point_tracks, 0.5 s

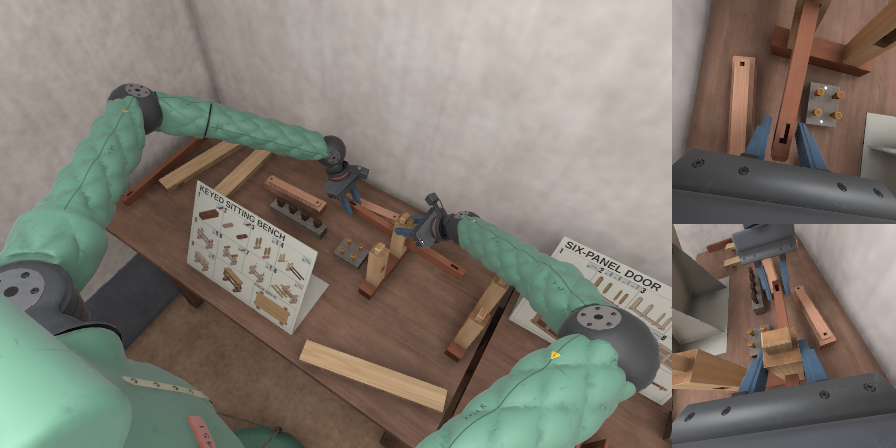R 195 5 1205, -60 -4 80, 62 -66 43, 40. L 54 -56 1318, 33 72 61, -62 66 -43, 34. Base. Camera 1193, -1 -55 -83
0: (436.4, 226.5, 1.110)
1: (397.4, 231.6, 1.192)
2: (408.8, 217.8, 1.218)
10: (339.7, 174.8, 1.244)
11: (347.0, 210.5, 1.306)
12: (357.3, 199.6, 1.329)
base: (0.000, 0.000, 0.000)

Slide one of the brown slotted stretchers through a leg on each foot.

0: (436.6, 226.5, 1.109)
1: (401.4, 227.0, 1.201)
2: (405.2, 222.4, 1.209)
10: (332.4, 171.4, 1.259)
11: (342.4, 207.5, 1.313)
12: (352.8, 196.6, 1.336)
